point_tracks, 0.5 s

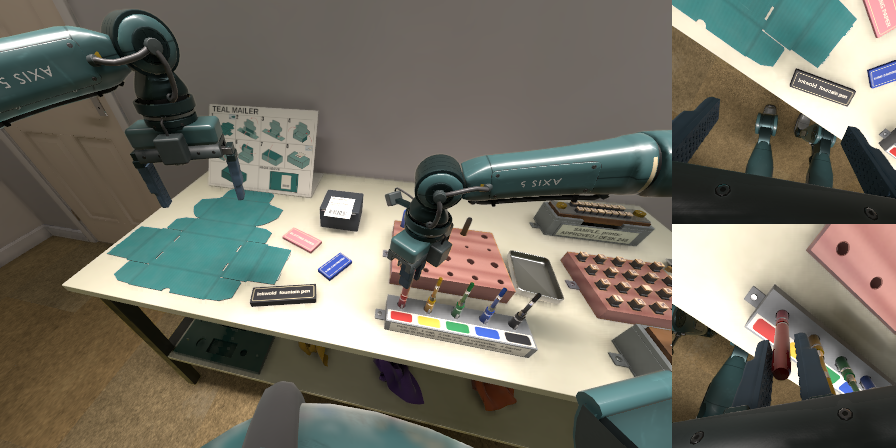R 143 102 480, 0 77 64, 76 -41 50, 20. L -226 -49 423, 0 77 64, 98 -12 14, 110. Base. Camera 513, 0 -77 -64
0: (423.1, 229.0, 0.403)
1: (402.5, 281.6, 0.470)
2: (415.5, 270.7, 0.490)
10: (172.6, 121.4, 0.346)
11: (241.7, 190.3, 0.432)
12: (160.5, 198.2, 0.414)
base: (0.000, 0.000, 0.000)

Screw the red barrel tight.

0: (423.0, 229.3, 0.403)
1: (406.6, 284.1, 0.465)
2: (411.9, 269.0, 0.493)
10: (172.3, 121.5, 0.346)
11: (241.5, 190.4, 0.432)
12: (160.4, 198.3, 0.414)
